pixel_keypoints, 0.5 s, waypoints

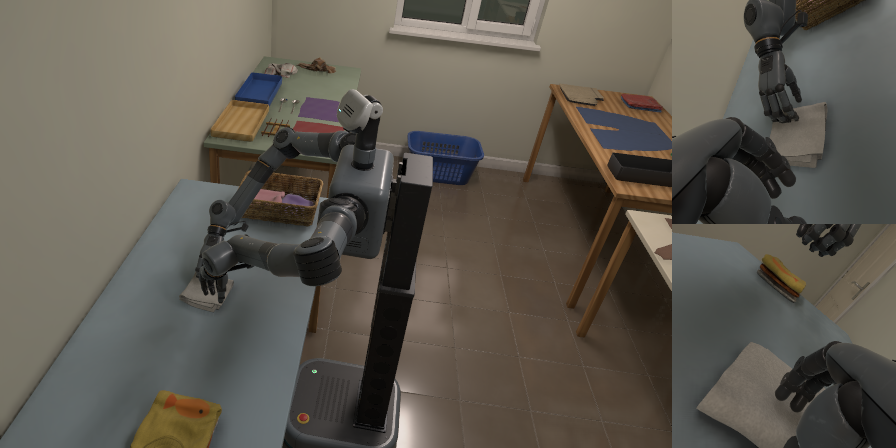R -425 175 1892, -13 91 39, -16 37 -92, 52, tips 16 12 124, 27 81 125, 6 81 125, -16 81 121. L -347 206 1608, -5 86 50, 44 47 -77, 28, tips 17 -25 124, 26 -69 124, 6 -69 125, -15 -69 121. Base. Camera 2098, 9 -82 -57

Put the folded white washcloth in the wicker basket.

R379533504381573502374585507t500500500i500500500m500500500r500500500 L380552500385608502380597498t500500500i500500500m500500500r500500500 B500500500
